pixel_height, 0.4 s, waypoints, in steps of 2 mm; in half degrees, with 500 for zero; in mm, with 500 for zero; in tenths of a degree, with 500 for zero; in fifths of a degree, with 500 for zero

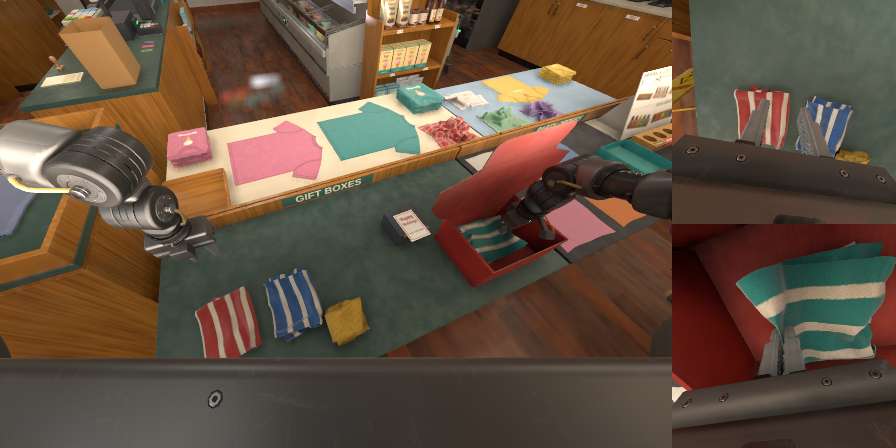R 578 638 430, 8 99 12, -93 12 -34, 4. L -318 480 257, -5 99 14, 94 0 34, 36. Base. Head 0 54. Camera 1501, 0 81 58, 100 0 0

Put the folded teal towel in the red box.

R504230427500500502499 L203252510 B500500500 E500500
